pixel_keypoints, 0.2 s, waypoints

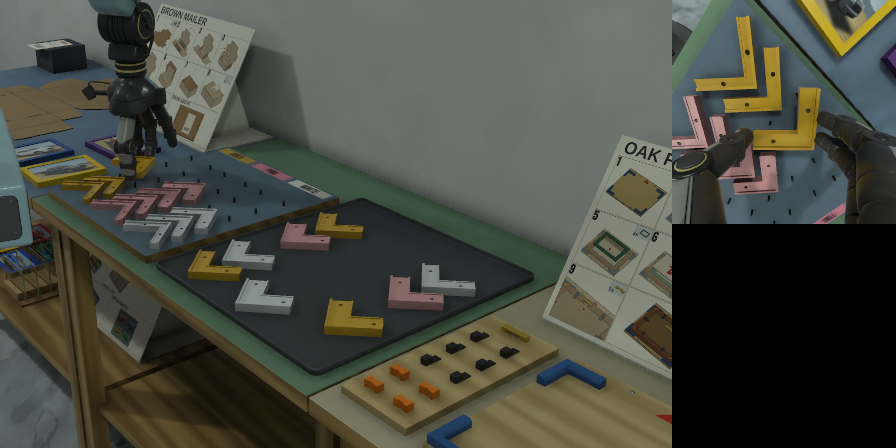R -395 -130 1859, 0 90 43, 18 -42 89, 81, tips 0 -53 176, 30 50 178, 0 51 179, -30 109 169. Base. Camera 693, 1 -92 -40

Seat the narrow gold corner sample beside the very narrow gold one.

R297316502295413506310389499t500504500i500498500m500497500r500500500 B500500500
